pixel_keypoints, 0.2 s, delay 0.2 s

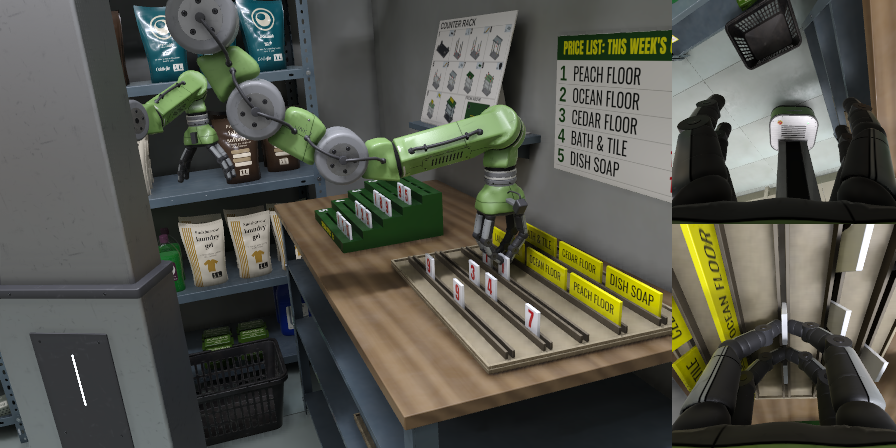R 332 61 1128, 9 95 31, -97 15 -18, 1, tips 19 -7 147, 18 9 146, -18 7 146, -18 -4 146. L -378 -141 1631, 9 95 31, 98 -3 -20, 126, tips 18 74 147, 18 -74 147, -18 -74 147, -18 74 147. Base. Camera 503, -9 -95 -31

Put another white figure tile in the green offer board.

R662438492666524492658525493t500511495i500484493m500487493r500514492 L364366500394425500348428500 B500500500
